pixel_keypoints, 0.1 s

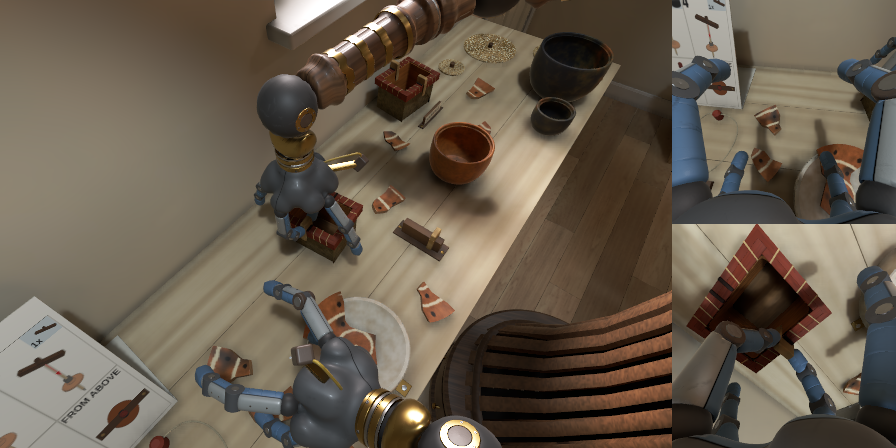R -61 -3 727, 2 55 83, -52 72 -46, 21, tips 0 -20 177, 117 0 177, 0 20 177, -116 0 177. L -95 186 516, -74 -12 66, 8 -99 -9, 170, tips 0 95 179, 95 0 179, 0 -95 179, -95 0 179. Base. Camera 720, -2 -55 -83

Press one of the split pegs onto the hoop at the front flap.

R463440502473491497465504507t500519488i499500500m500471481r499500499 L494747501437594500428789501t500500500i500500500m500500500r500500500 B500500500
